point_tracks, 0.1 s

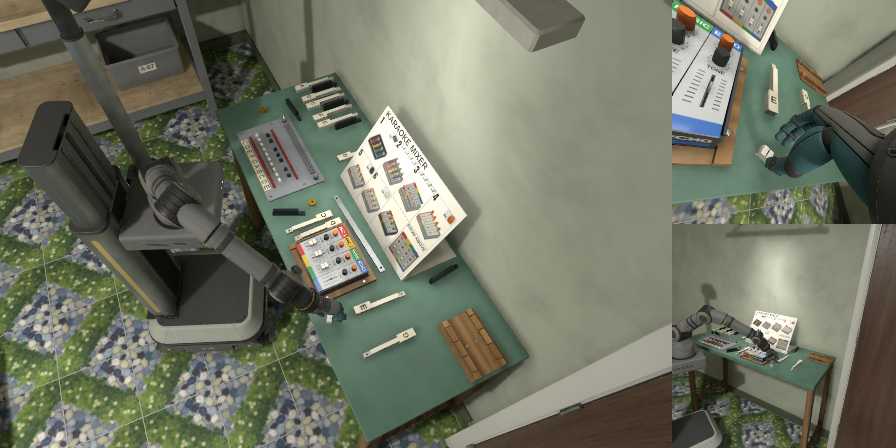R -18 250 1257, -1 52 86, 99 13 -6, 25, tips 13 20 104, 19 58 105, 5 58 105. Base. Camera 1247, 1 -51 -86
0: (328.5, 297.6, 1.155)
1: (320.3, 313.0, 1.259)
2: (336.6, 315.4, 1.256)
3: (0.013, 0.020, 0.104)
4: (0.019, 0.058, 0.105)
5: (0.005, 0.058, 0.105)
base: (0.000, 0.000, 0.000)

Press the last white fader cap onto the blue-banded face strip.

0: (328.4, 300.7, 1.171)
1: (320.5, 315.4, 1.276)
2: (336.5, 317.6, 1.273)
3: (0.012, 0.020, 0.104)
